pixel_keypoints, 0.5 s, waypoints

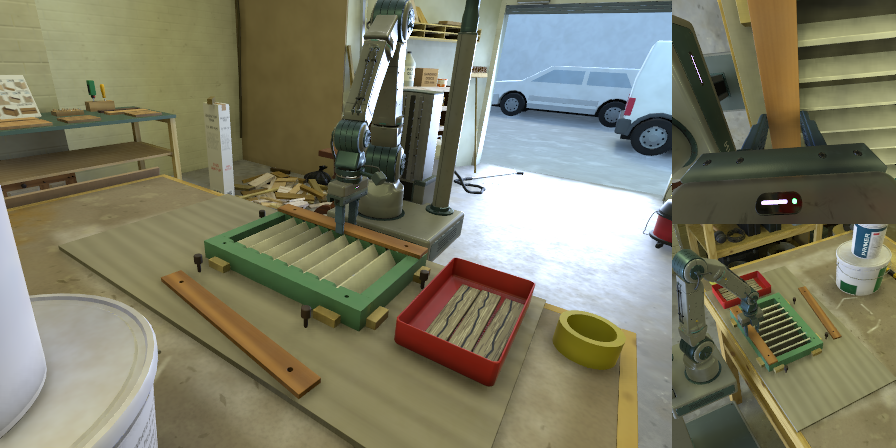R 26 3 984, -5 92 40, -58 30 -76, 44. Base. Camera 463, 4 -92 -40

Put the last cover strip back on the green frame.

R512434501518495507500509494 B500500500
